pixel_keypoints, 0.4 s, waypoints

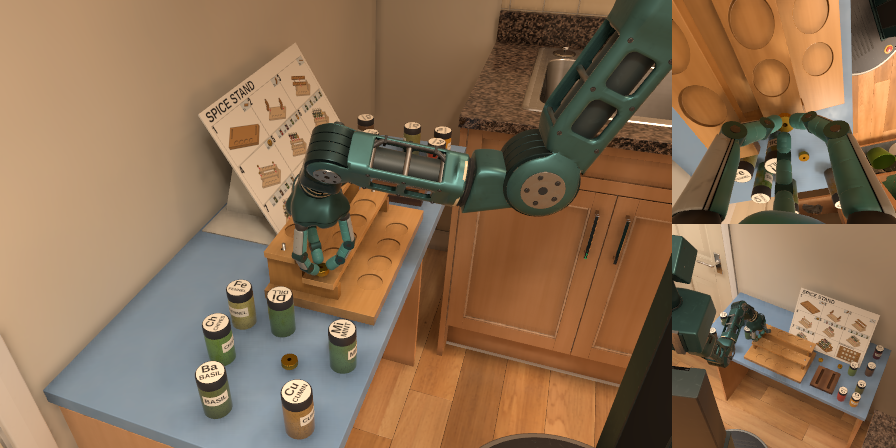R -25 60 941, 3 82 57, 38 52 -77, 14, tips 0 -12 153, 14 8 153, -15 9 153. Base. Camera 680, -3 -82 -57

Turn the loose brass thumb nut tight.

R479461498486544497482561501t500500500i499500500m501500500 B500500500
